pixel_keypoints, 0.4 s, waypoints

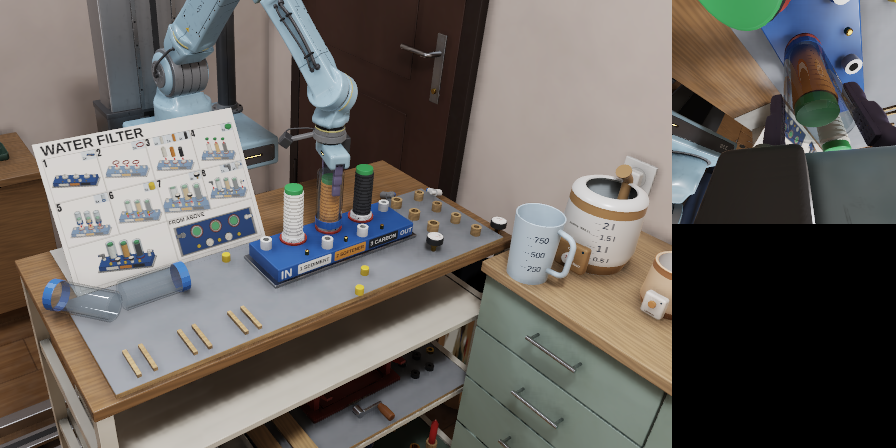R -20 -102 1392, -6 85 52, 32 51 -80, 57. Base. Camera 1584, 5 -86 -51

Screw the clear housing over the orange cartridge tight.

R500352500501420499494440501 B500500500
